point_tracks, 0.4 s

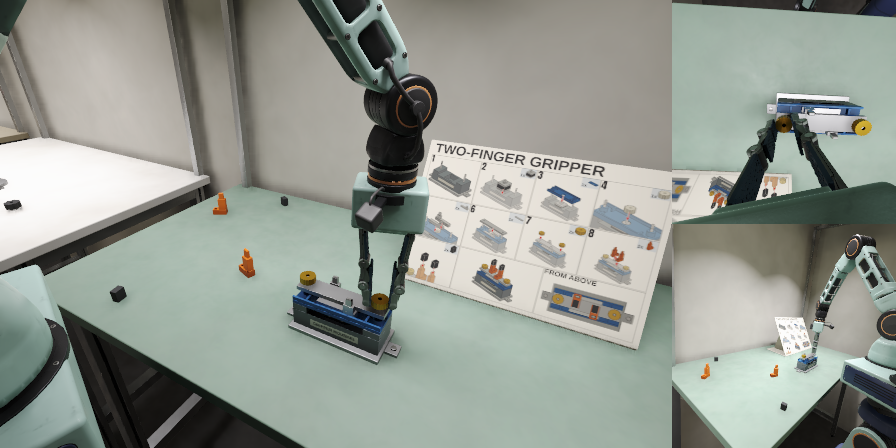R 69 105 547, -2 88 47, -99 -10 14, 27. Base. Camera 460, 1 -88 -47
0: (386.4, 222.4, 0.491)
1: (395.0, 293.2, 0.544)
2: (364.6, 289.5, 0.550)
base: (0.000, 0.000, 0.000)

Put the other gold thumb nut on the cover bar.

0: (386.7, 223.1, 0.491)
1: (398.7, 294.3, 0.543)
2: (361.7, 289.5, 0.552)
